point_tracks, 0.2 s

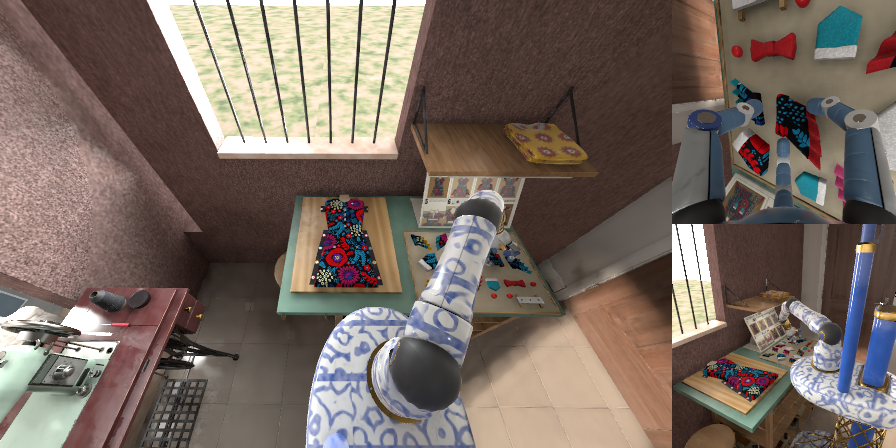R 643 133 886, 46 75 48, -71 -2 71, 58, tips 0 -36 146, 33 18 146, -34 18 146. Base. Head 0 52. Camera 829, 0 -62 -78
0: (494.0, 234.7, 0.828)
1: (510.0, 257.8, 0.859)
2: (485.8, 255.3, 0.914)
3: (0.000, -0.036, 0.146)
4: (0.033, 0.018, 0.146)
5: (-0.034, 0.018, 0.146)
base: (0.000, 0.000, 0.000)
head: (0.002, 0.900)

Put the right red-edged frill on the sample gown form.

0: (494.4, 234.2, 0.826)
1: (509.8, 257.4, 0.858)
2: (486.7, 254.9, 0.911)
3: (0.000, -0.035, 0.145)
4: (0.030, 0.018, 0.146)
5: (-0.031, 0.018, 0.146)
head: (0.003, 0.900)
